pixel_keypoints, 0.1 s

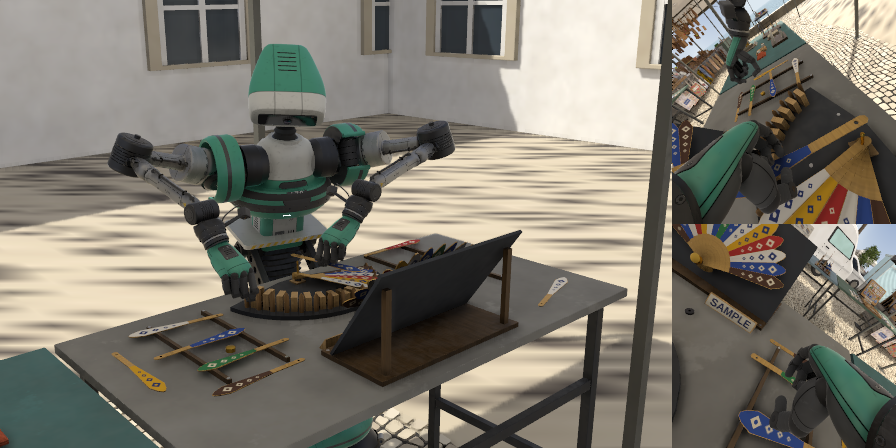R -213 174 1746, 7 94 33, 65 21 -73, 17, tips 17 24 107, 17 70 108, 6 43 74, -10 40 66, -22 39 59. L -17 111 2012, -10 93 35, 64 -21 74, 8, tips 18 -30 107, 18 -62 108, 6 -44 68, -10 -41 61, -22 -40 55. Base. Camera 757, -1 -96 -28

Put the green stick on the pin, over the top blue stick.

R394563468397634471408641468t500500500i500500500m500500500r500500500l501500499 L497498500495560499490563502t500498498i500504499m500500500r500500500l500500500 B500500500
